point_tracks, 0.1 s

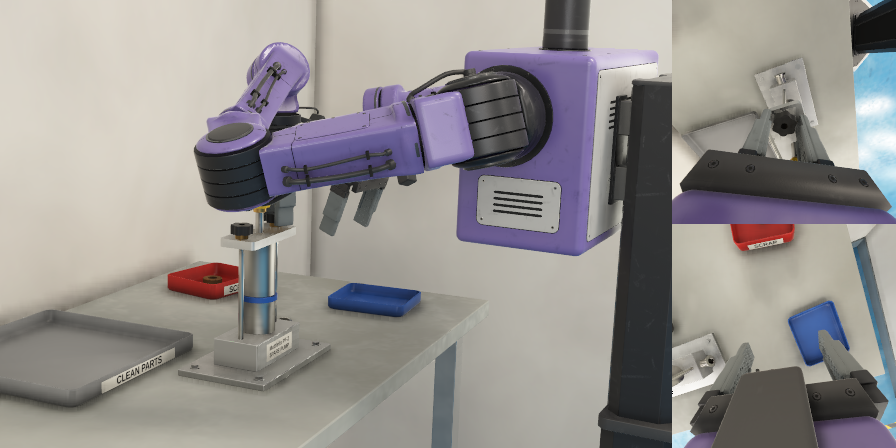R 17 -4 1909, -31 87 37, 56 -15 81, 94. L -90 -13 1673, -3 98 19, 59 17 -79, 36. Base. Camera 1348, 3 -98 -19
0: (368.0, 157.7, 1.864)
1: (326.2, 225.7, 1.863)
2: (363.4, 216.1, 1.955)
10: (276.1, 134.0, 1.650)
11: (285.0, 217.2, 1.650)
12: (264.4, 211.0, 1.695)
base: (0.000, 0.000, 0.000)

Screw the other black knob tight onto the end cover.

0: (368.1, 157.7, 1.864)
1: (326.3, 225.6, 1.863)
2: (363.4, 216.0, 1.955)
10: (276.2, 124.6, 1.647)
11: (285.1, 207.9, 1.648)
12: (264.4, 202.0, 1.692)
base: (0.000, 0.000, -0.001)
